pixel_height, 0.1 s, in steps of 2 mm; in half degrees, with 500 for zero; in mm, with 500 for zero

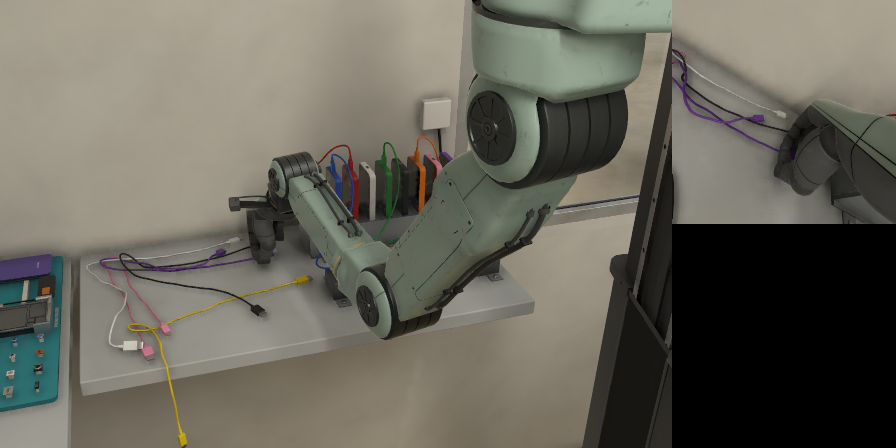R -155 765 1292, -12 99 -3, -28 0 96, 0, tips 23 48 129, 25 61 131, 8 53 77, -14 50 68. Camera 1612, 0 47 88, 100 1 0

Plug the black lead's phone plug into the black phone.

R258257425500500500500t505529479i506474477m500500500r500501499
